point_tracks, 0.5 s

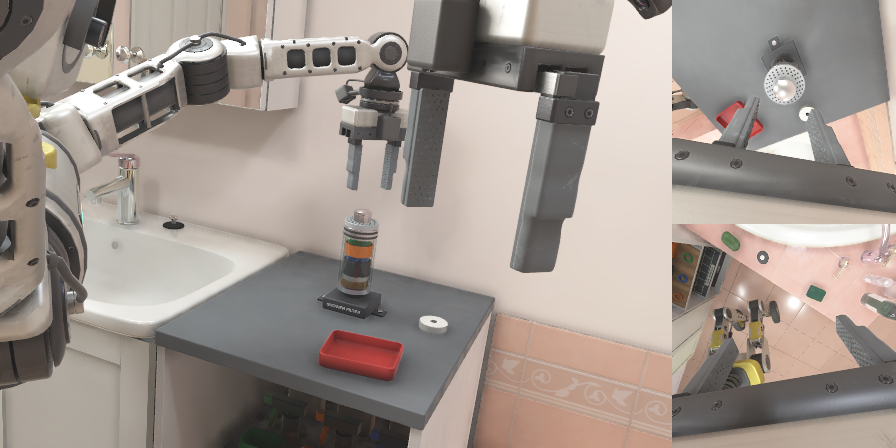R 76 -6 381, -10 96 27, 36 29 -89, 110. L 56 -69 1107, -11 96 27, 88 -4 47, 54. Base. Camera 453, 11 -96 -27
0: (505.0, -10.2, 0.349)
1: (414.8, 184.7, 0.439)
2: (540.9, 249.3, 0.323)
10: (378.0, 107.9, 1.074)
11: (388.0, 180.8, 1.124)
12: (349.3, 181.0, 1.089)
base: (0.000, 0.000, 0.000)

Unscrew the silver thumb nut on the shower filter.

0: (505.4, -9.8, 0.348)
1: (415.0, 185.2, 0.438)
2: (541.2, 250.1, 0.323)
10: (377.5, 111.5, 1.077)
11: (387.8, 184.1, 1.127)
12: (348.7, 184.3, 1.093)
